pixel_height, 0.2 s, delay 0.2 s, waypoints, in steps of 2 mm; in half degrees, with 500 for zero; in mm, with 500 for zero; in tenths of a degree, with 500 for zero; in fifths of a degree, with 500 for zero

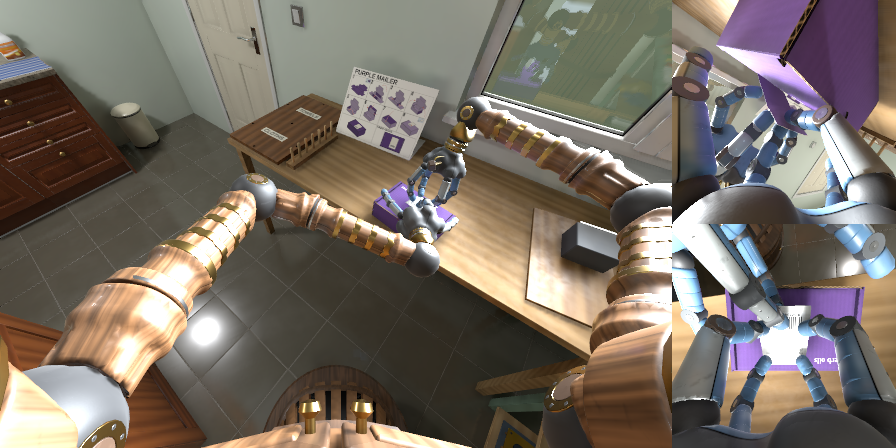R 301 615 583, -25 94 -23, 0 24 97, 62, tips 0 -41 179, 41 0 179, 0 41 179, -41 0 179. L 273 613 549, 26 34 91, -29 92 -26, 0, tips 0 15 178, 123 0 173, 0 -1 176, -123 0 173. Base. Head 0 52. Camera 1558, 0 79 61, 100 0 0

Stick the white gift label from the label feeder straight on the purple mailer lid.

R422203459500500500501t500500500i500500500m500501499r500500500 L419206472500500500500t500497498i500500500m500503498r500500500 B500500501 E499500
